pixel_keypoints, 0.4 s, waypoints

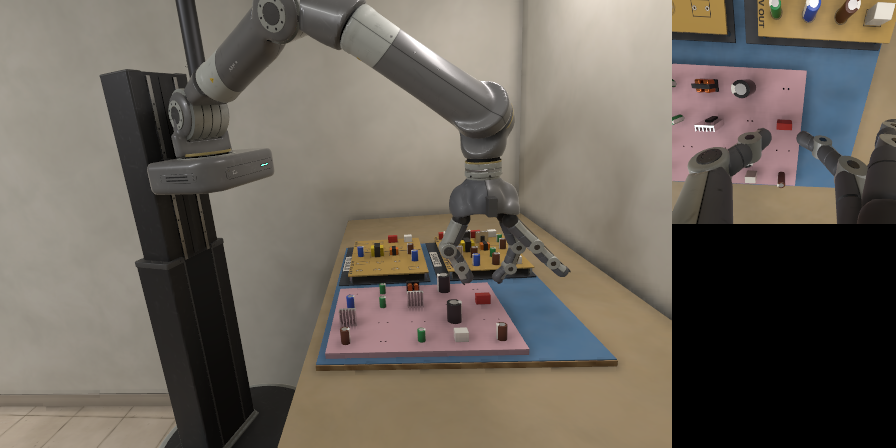R 268 87 709, 10 96 27, 99 -6 -14, 33, tips 0 -29 176, 30 123 159, 0 27 178, -30 123 159. Base. Camera 381, -10 -96 -26

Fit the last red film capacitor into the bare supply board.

R645489508632583506659581507t500500500i500502498m500499500r500503498 B500500500
